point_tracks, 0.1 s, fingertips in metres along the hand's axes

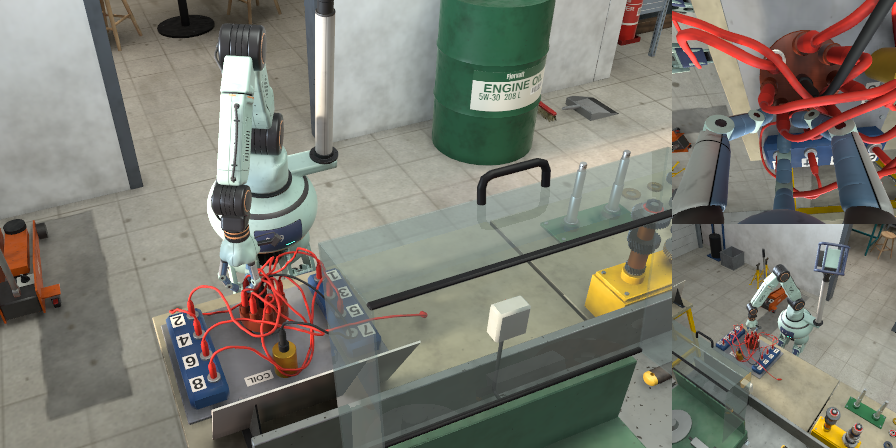R -224 148 1706, 4 81 59, -23 58 -78, 26, tips 0 -23 146, 14 11 145, -20 12 146. Base. Camera 1280, -3 -80 -60
0: (238.1, 244.8, 1.636)
1: (247.0, 277.2, 1.724)
2: (240.7, 289.3, 1.688)
3 thumb: (0.000, -0.023, 0.146)
4 index: (0.014, 0.011, 0.145)
5 middle: (-0.020, 0.012, 0.146)
base: (0.000, 0.000, 0.000)

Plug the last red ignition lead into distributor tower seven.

0: (239.8, 246.6, 1.636)
1: (248.5, 276.9, 1.730)
2: (241.1, 292.0, 1.687)
4 index: (0.031, 0.013, 0.149)
5 middle: (-0.019, 0.011, 0.146)
